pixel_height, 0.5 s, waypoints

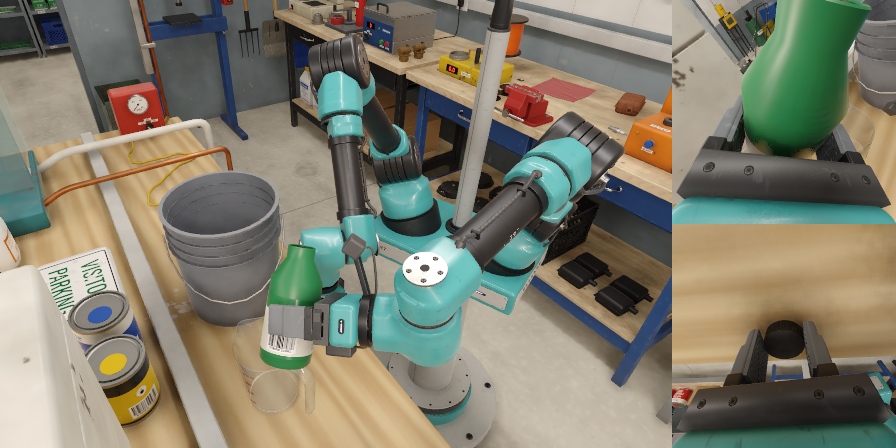R -31 760 681, 0 100 -1, -62 0 79, 42. L -66 482 439, -96 14 23, 26 57 77, 71. Camera 783, 0 60 80, 100 0 0

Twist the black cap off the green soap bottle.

R322317020500500500491 L246359234472495510490
